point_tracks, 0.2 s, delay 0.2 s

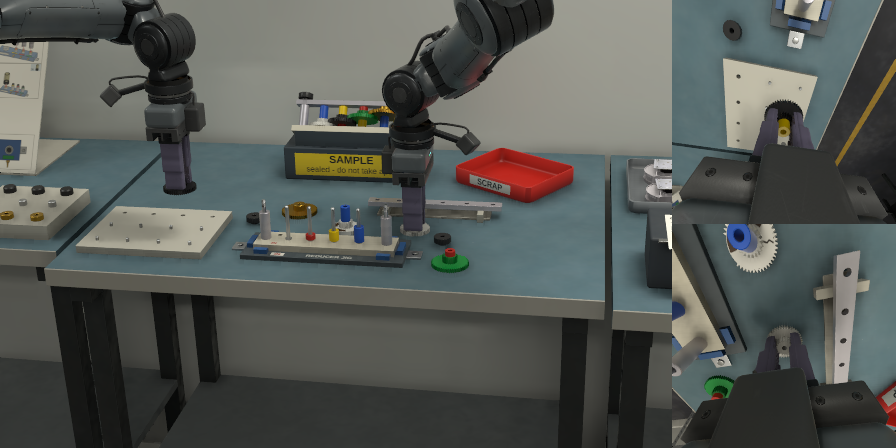R 121 -7 1722, 5 92 39, 22 -39 90, 17. L -236 -69 1677, 4 92 39, -21 39 -89, 18. Base. Camera 693, -4 -92 -39
0: (411.9, 144.4, 1.676)
1: (411.5, 223.1, 1.706)
2: (415.2, 213.7, 1.739)
10: (169.6, 99.6, 1.630)
11: (173.3, 181.2, 1.660)
12: (181.8, 172.3, 1.694)
base: (0.000, 0.000, 0.000)

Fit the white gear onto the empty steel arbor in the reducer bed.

0: (410.8, 135.7, 1.670)
1: (411.3, 212.6, 1.708)
2: (413.3, 207.6, 1.726)
10: (169.6, 99.6, 1.630)
11: (175.3, 179.0, 1.668)
12: (179.8, 174.3, 1.686)
